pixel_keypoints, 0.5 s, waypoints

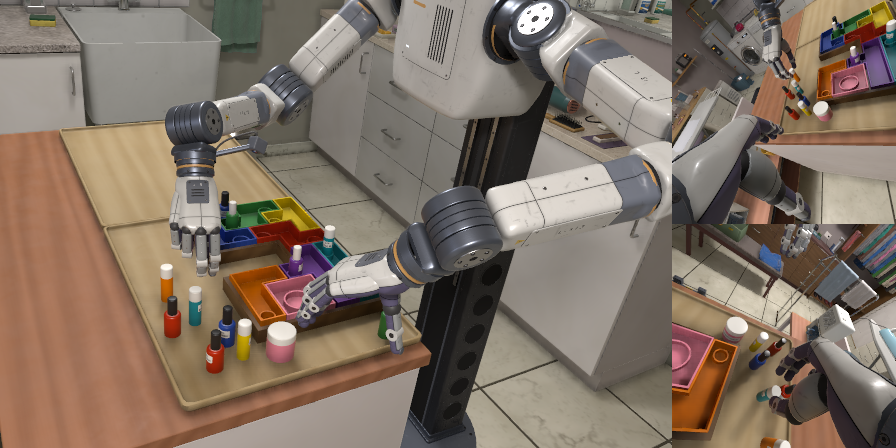R -212 61 1039, -11 86 50, 22 51 -83, 29, tips 15 25 124, 24 69 125, 6 69 125, -10 41 66, -22 40 59. L 25 133 820, -12 86 49, 88 32 -35, 96, tips 15 12 123, 21 -106 124, 4 -106 125, -13 -107 122, -28 -104 102. Base. Camera 715, 12 -86 -49

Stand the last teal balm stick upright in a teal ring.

R359482501358565501359591501i500501500m500500500r500499500l501500501 L532536499559679500479628499
